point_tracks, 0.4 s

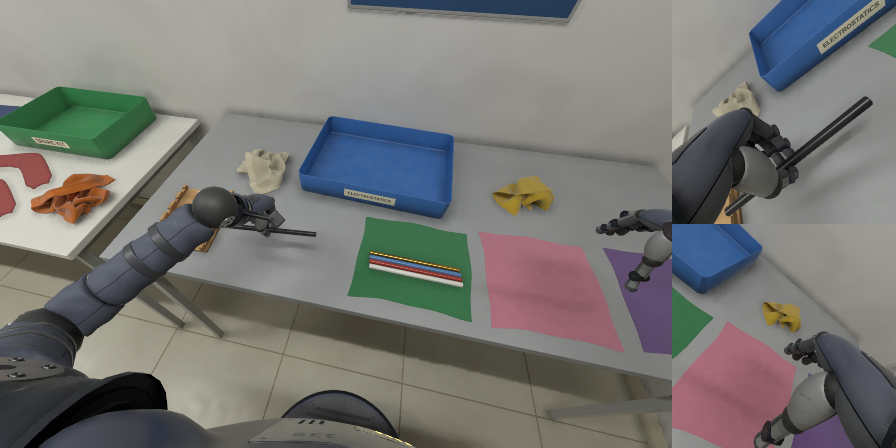R 505 55 485, 0 62 79, 22 -77 60, 96, tips 15 -12 123, 21 106 124, 4 106 125, -13 107 122, -28 104 102. L -170 11 686, 0 60 80, -23 77 -59, 8, tips 15 -34 124, 22 -57 125, 4 -57 125, -12 -55 122, -28 -53 110. Base. Head 10 52. Camera 648, 0 -61 -79
0: (686.0, 210.0, 0.390)
1: (631.9, 283.2, 0.450)
2: (605.4, 228.6, 0.520)
3: (0.015, -0.012, 0.123)
4: (0.021, 0.106, 0.124)
5: (0.004, 0.106, 0.125)
6: (-0.013, 0.107, 0.122)
7: (-0.028, 0.104, 0.102)
10: (256.8, 194.8, 0.590)
11: (265.7, 231.8, 0.678)
12: (269.9, 223.2, 0.694)
13: (0.015, -0.034, 0.124)
14: (0.022, -0.057, 0.125)
15: (0.004, -0.057, 0.125)
16: (-0.012, -0.055, 0.122)
17: (-0.028, -0.053, 0.110)
base: (0.000, 0.000, 0.000)
head: (0.175, 0.909)

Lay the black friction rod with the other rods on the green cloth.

0: (686.0, 210.0, 0.390)
1: (631.8, 283.2, 0.450)
2: (605.4, 228.6, 0.520)
10: (298.1, 199.0, 0.585)
11: (302.3, 234.0, 0.675)
12: (304.8, 227.7, 0.687)
13: (0.016, -0.051, 0.118)
14: (0.020, -0.048, 0.122)
15: (0.004, -0.053, 0.123)
16: (-0.012, -0.051, 0.120)
head: (0.177, 0.909)
